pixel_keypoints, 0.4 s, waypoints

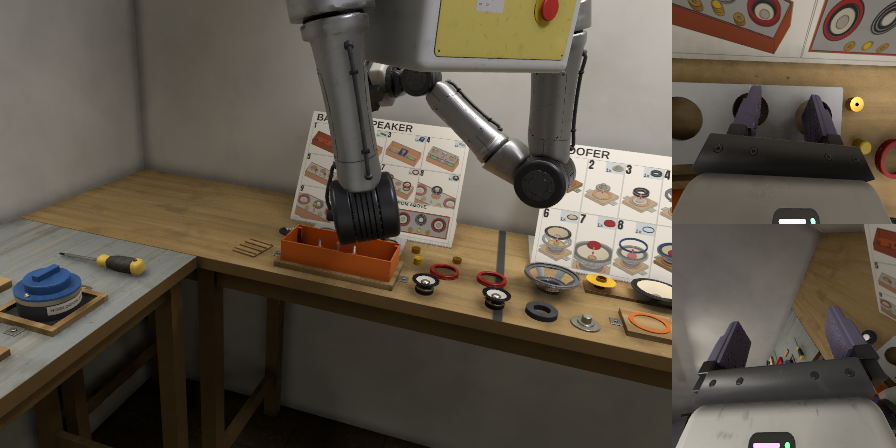R 28 -313 1209, -89 -3 46, 34 65 68, 94. L 90 21 1275, 23 48 85, 91 22 -36, 52. Base. Camera 519, 7 -93 -37

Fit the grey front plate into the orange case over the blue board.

L527474500545515504528509496 B500500500
